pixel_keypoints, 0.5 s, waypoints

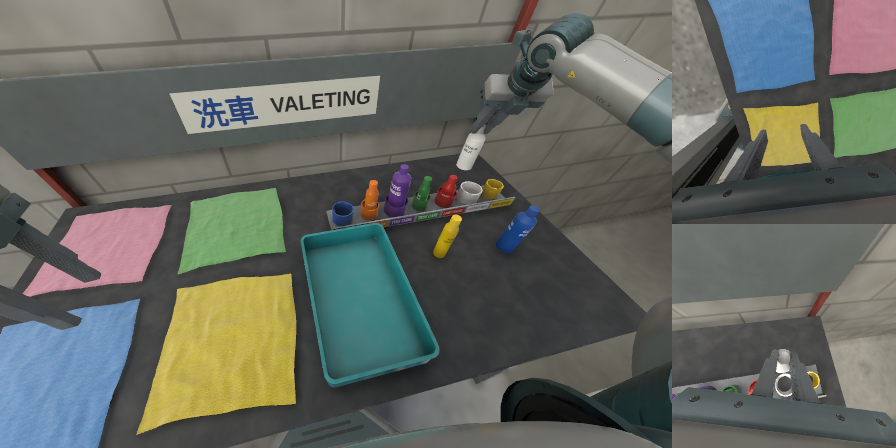R 398 -263 706, 3 20 98, 100 4 -4, 21. L -369 103 367, 14 64 76, -21 -73 65, 61. Base. Head -12 48. Camera 571, 0 -67 -74

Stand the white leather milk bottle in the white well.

R684344473649384478661385476 L144535499 B500500500
